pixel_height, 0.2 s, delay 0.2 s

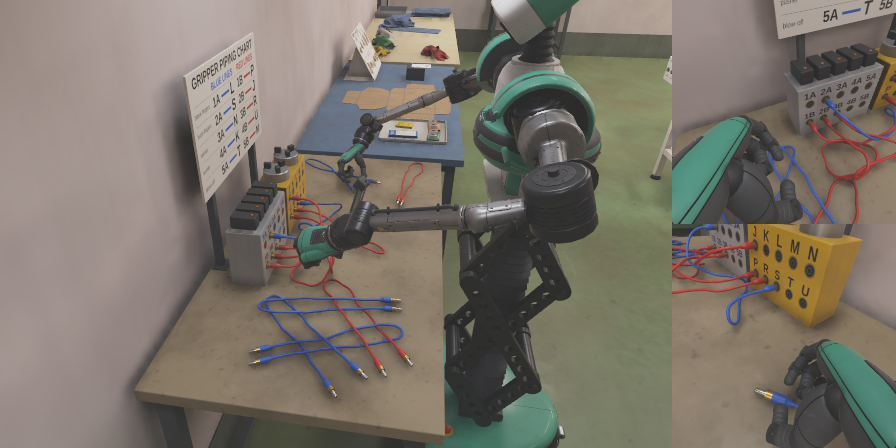R 59 789 1541, 18 87 -47, -93 -1 -37, 12, tips 17 27 106, 18 66 108, 6 43 74, -10 40 66, -21 39 60. L -35 638 902, 10 87 49, 98 1 -21, 13, tips 18 -27 106, 17 -67 108, 6 -43 74, -10 -40 66, -22 -39 59. Base. Camera 818, 0 53 85, 100 0 0

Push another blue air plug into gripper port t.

R352190000500499498495t500504500i500496500m500500500r500500499l500500500 L320254180500500500501t500500500i500500500m500500500r500500500l500500500 B500500500
